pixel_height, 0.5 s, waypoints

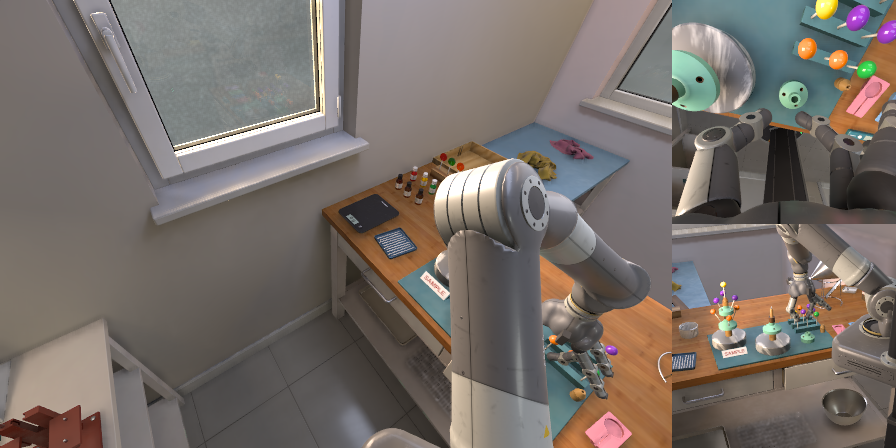R 512 733 309, 2 100 -3, 73 -4 -68, 31, tips 0 -29 176, 30 124 158, 0 26 178, -30 123 158. Base. Camera 872, 0 70 71, 100 0 0

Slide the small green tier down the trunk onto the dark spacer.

R543363094500533498501t500500500i500501499m500501500r500502498 B500500500
